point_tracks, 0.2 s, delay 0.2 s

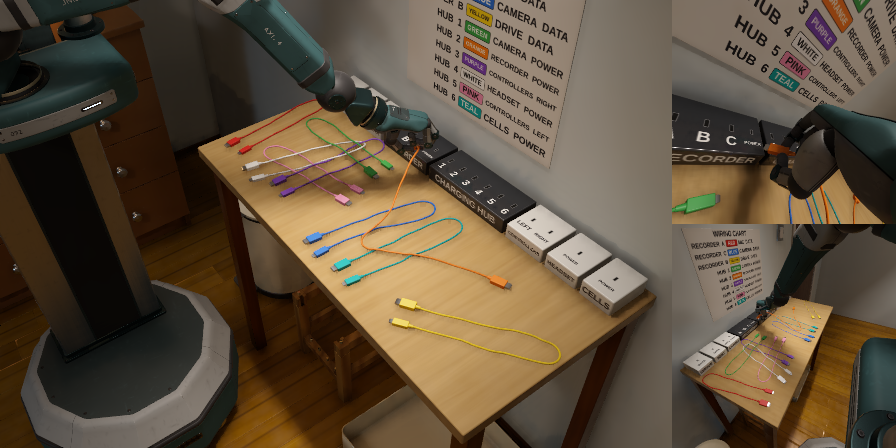R 168 -148 1354, 29 63 72, 96 -20 -21, 1, tips 17 36 106, 18 58 108, 7 45 63. Base. Camera 897, -5 -73 -68
0: (404.3, 106.6, 1.267)
1: (411.9, 152.1, 1.356)
2: (422.0, 149.9, 1.351)
3: (0.017, 0.036, 0.106)
4: (0.018, 0.058, 0.108)
5: (0.007, 0.045, 0.063)
base: (0.000, 0.000, 0.000)

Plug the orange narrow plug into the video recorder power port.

0: (413.3, 90.7, 1.278)
1: (419.5, 143.5, 1.351)
2: (428.8, 140.3, 1.351)
3: (0.019, 0.052, 0.096)
4: (0.022, 0.042, 0.098)
5: (0.006, 0.045, 0.063)
